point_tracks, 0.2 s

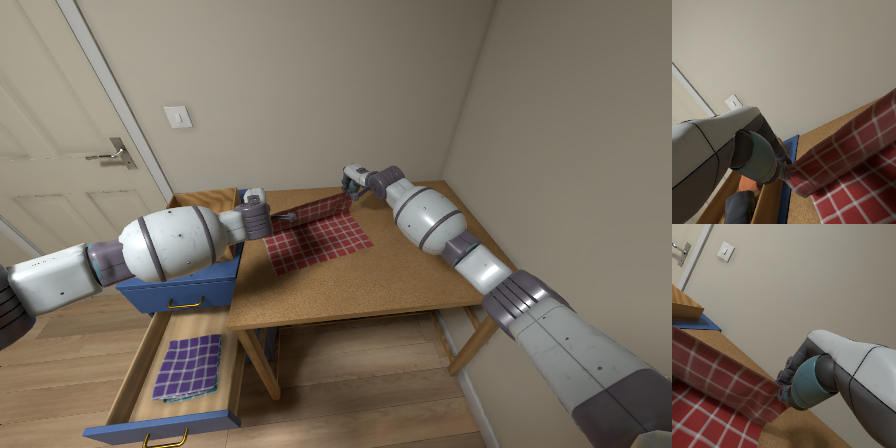R 46 -131 978, -20 39 90, -38 -88 30, 0, tips 19 50 153, 31 61 155, 5 61 155. L -257 -32 871, -17 39 91, 31 89 -32, 0, tips 17 -48 155, 26 -61 154, 6 -60 154. Base. Head -7 41. Camera 1506, 0 -75 -66
0: (355.1, 171.5, 0.870)
1: (347.8, 191.4, 0.975)
2: (345.8, 187.1, 0.981)
3: (0.019, 0.050, 0.153)
4: (0.031, 0.061, 0.155)
5: (0.005, 0.061, 0.155)
10: (256.6, 197.1, 0.763)
11: (261.3, 216.3, 0.868)
12: (260.0, 211.2, 0.875)
13: (0.017, -0.048, 0.155)
14: (0.026, -0.061, 0.154)
15: (0.006, -0.060, 0.154)
base: (0.000, 0.000, 0.000)
head: (-0.120, 0.721)

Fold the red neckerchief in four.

0: (357.0, 175.8, 0.866)
1: (349.3, 195.0, 0.972)
2: (347.3, 190.6, 0.977)
3: (0.025, 0.077, 0.142)
4: (0.028, 0.043, 0.146)
5: (0.006, 0.051, 0.149)
10: (258.0, 201.8, 0.760)
11: (262.3, 219.9, 0.867)
12: (261.0, 214.7, 0.873)
13: (0.024, -0.081, 0.142)
14: (0.029, -0.044, 0.146)
15: (0.007, -0.054, 0.150)
